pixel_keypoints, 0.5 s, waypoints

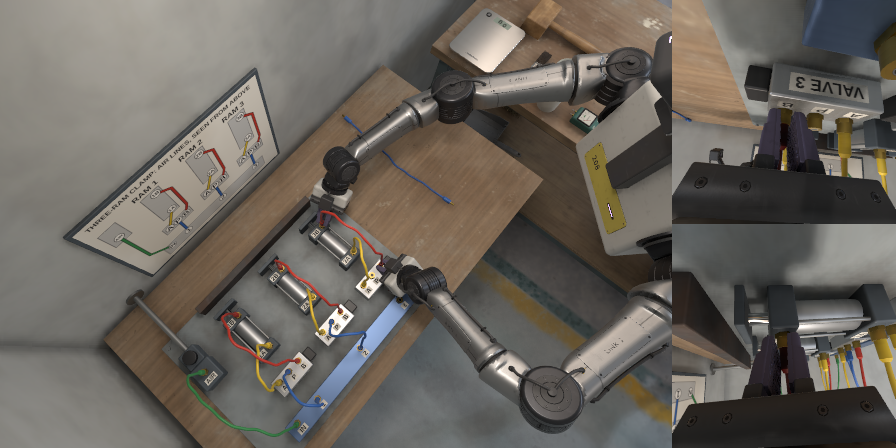R -31 -17 1142, -26 75 60, 90 42 -14, 11. L 133 120 1117, -44 -13 89, -67 71 -23, 11. Base. Camera 1170, 0 -31 -95

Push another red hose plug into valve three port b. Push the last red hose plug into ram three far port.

R499437495485487497491491498 L573579496545568498549561496 B500500500
